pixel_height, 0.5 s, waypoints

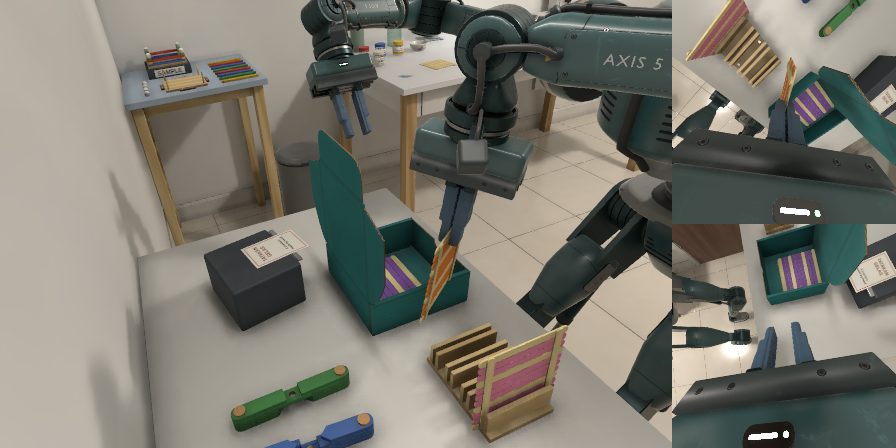R 14 305 759, 23 81 -55, -92 -1 -39, 22. L 111 312 442, -13 99 1, -85 -12 51, 1. Base. Camera 494, -4 55 83, 100 7 0

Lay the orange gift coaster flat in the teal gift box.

R356128189 L400198173507413515499 B500500500
